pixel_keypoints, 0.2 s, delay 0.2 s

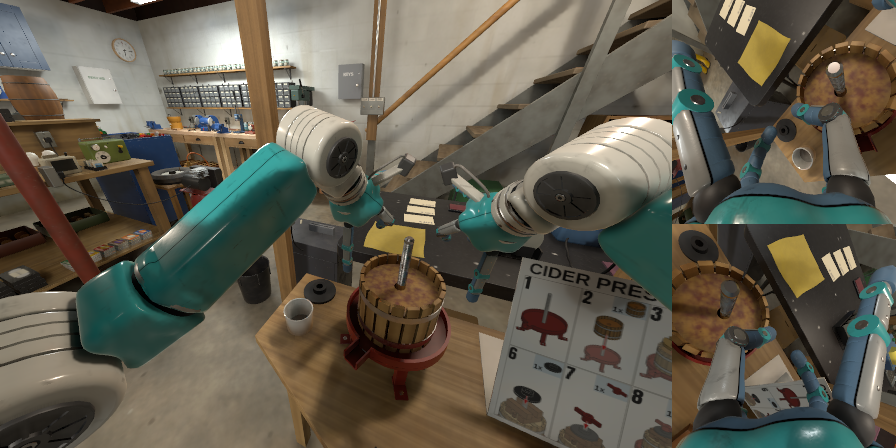R 213 23 381, 3 29 96, 100 3 -4, 28, tips 0 -21 123, 95 0 110, 0 20 123, -96 0 109. L 62 -6 419, 37 36 86, 84 26 -47, 27, tips 0 20 123, 96 0 109, 0 -21 123, -96 0 109. Base. Head 16 28. Camera 1234, 0 -88 -47

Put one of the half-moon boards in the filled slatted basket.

R673484500589517504657520496t500461503i483500511m500541503r518500512 Lt500499500i500500500m500500500r500500500 B500500500
